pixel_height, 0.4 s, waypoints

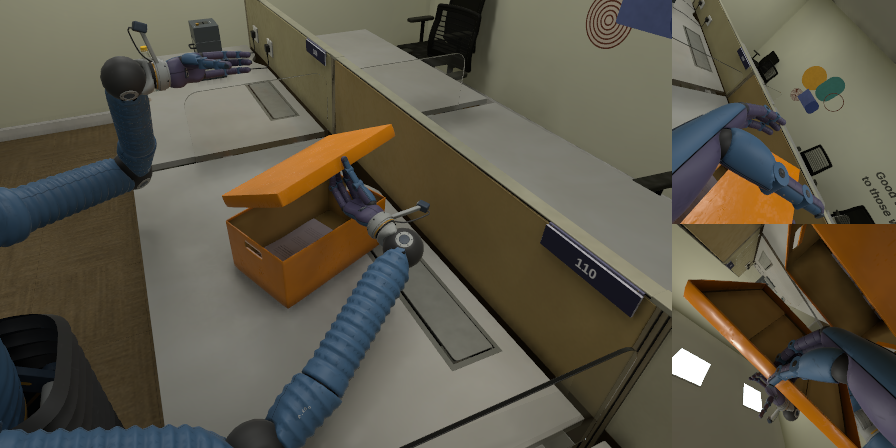R 13 525 907, -41 -80 44, -47 60 65, 0, tips 15 36 144, 23 52 142, 6 50 141, -10 48 137. L -222 329 1015, 99 -5 -9, -10 -21 -97, 116, tips 15 27 139, 23 -111 142, 6 -111 142, -11 -112 137. Camera 877, -1 61 79, 100 1 0

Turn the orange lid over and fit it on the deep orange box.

R344163349502500501500t502518498i498488495m500497499r500498499 L236061548500500500500
